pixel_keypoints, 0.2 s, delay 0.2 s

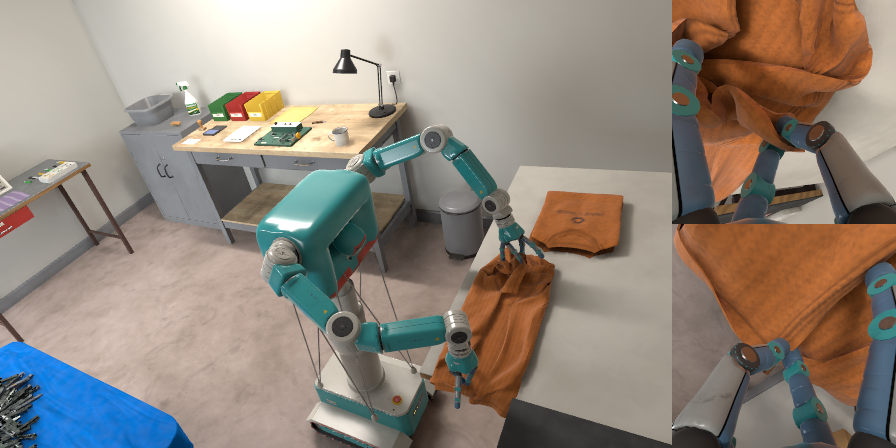R 359 437 1351, 24 81 54, 88 5 -47, 0, tips 0 -3 123, 76 0 122, 0 6 128, -85 0 118. L 627 113 1633, 45 88 14, 72 -45 52, 0, tips 0 2 123, 75 0 122, 0 -6 128, -75 0 122. Base. Camera 2000, -23 -81 -54

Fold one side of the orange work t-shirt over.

R622689500t500530474i500500500m500451452r499500500 L667496499682540503678545505t500471474i500500500m500551451r500500500
